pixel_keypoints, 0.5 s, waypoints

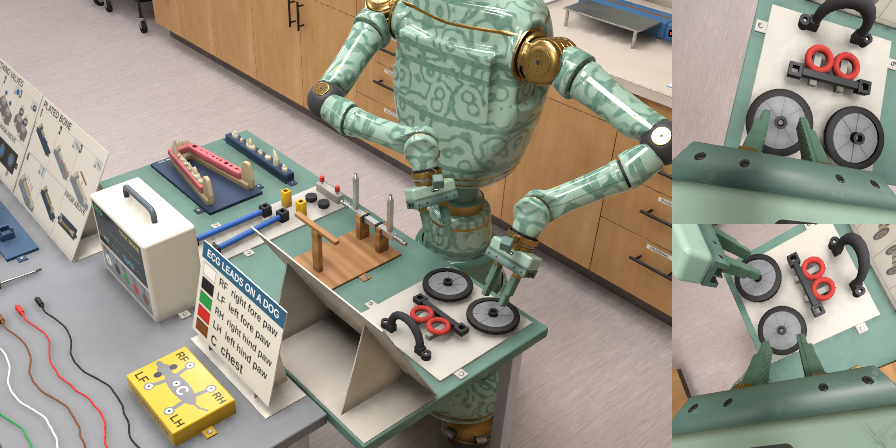R 237 24 1846, 21 97 16, -91 25 -34, 36. L 353 158 1768, -36 90 25, -62 -43 65, 38. Base. Camera 1202, -2 -83 -56

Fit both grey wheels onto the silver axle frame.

R599494515621560515600573513 L679544507647607505665624508 B500500500
